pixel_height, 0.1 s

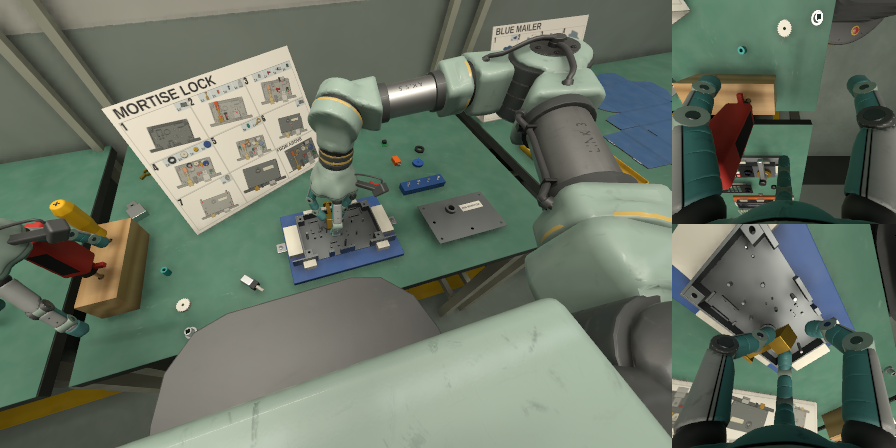R -8 461 336, -5 99 -11, -78 -11 -62, 34, tips 0 -20 147, 31 18 147, -17 11 146. L -408 368 139, 1 100 0, 73 -1 -68, 142, tips 0 82 147, 71 -41 147, -71 -41 147. Base. Camera 540, 0 82 57, 100 0 0

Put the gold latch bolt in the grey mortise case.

R321242071497484500485t500508497i500500500m507489495 L057287173 B500500500
